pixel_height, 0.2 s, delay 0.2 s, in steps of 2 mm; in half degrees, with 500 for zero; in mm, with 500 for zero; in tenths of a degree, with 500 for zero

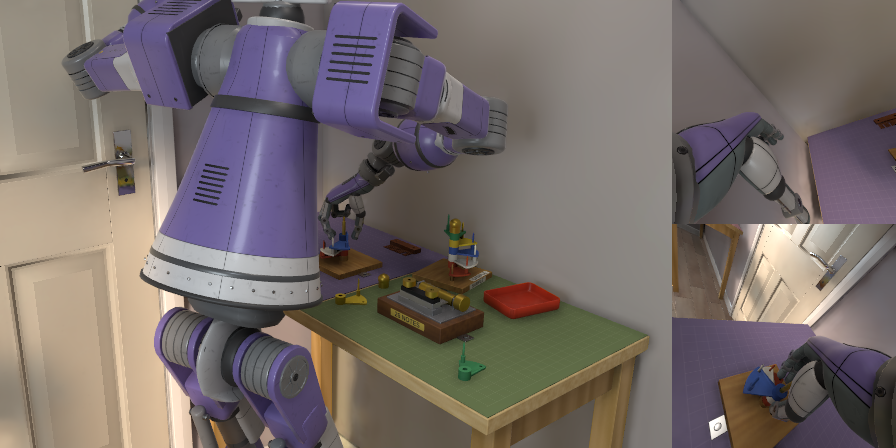R 20 543 1567, 1 100 2, -98 1 22, 35, tips 15 21 125, 24 72 126, 7 72 125, -10 40 66. L -205 242 1741, 0 100 0, -55 0 -83, 96, tips 15 12 123, 21 -106 124, 4 -106 125, -13 -107 122. Base. Camera 1420, 0 32 95, 100 -1 0

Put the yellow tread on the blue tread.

R343222450500499500499t500500500i500500500m500500500r500500500 L245082589 B500500500
